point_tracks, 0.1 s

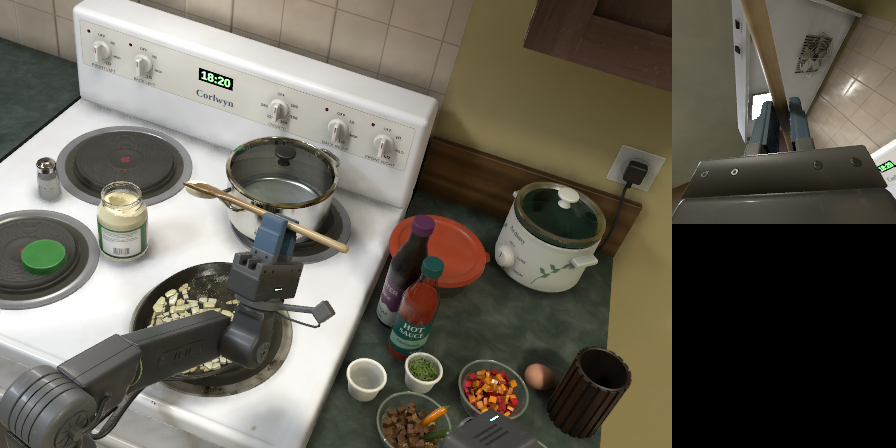R -79 1 1018, 27 -95 -15, 55 2 83, 16. Camera 1060, 16 -73 -66
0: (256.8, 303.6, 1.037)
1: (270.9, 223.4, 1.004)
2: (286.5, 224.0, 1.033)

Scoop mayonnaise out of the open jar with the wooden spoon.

0: (271.2, 304.3, 1.047)
1: (291.0, 223.1, 1.048)
2: (295.8, 225.4, 1.067)
